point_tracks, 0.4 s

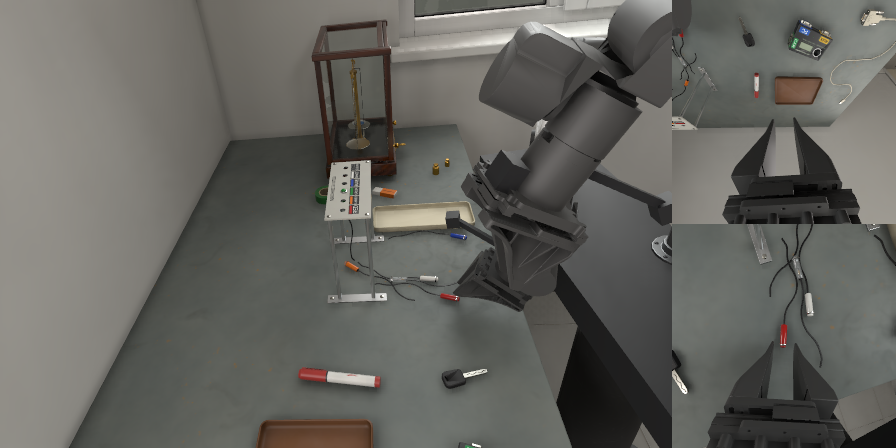R 230 114 873, -32 64 70, 45 -55 71, 27. L 190 52 503, -40 77 50, 9 58 -81, 25. Camera 1445, -11 -81 -58
0: (496.3, 245.7, 0.789)
1: (456.5, 293.4, 0.856)
2: (463.1, 277.1, 0.889)
10: (590.0, 180.3, 0.443)
11: (522.7, 286.3, 0.485)
12: (505.9, 258.2, 0.521)

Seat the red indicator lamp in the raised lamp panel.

0: (495.6, 252.3, 0.797)
1: (457.3, 298.3, 0.866)
2: (462.4, 284.1, 0.895)
10: (590.3, 180.3, 0.443)
11: (522.7, 286.2, 0.485)
12: (505.9, 258.2, 0.521)
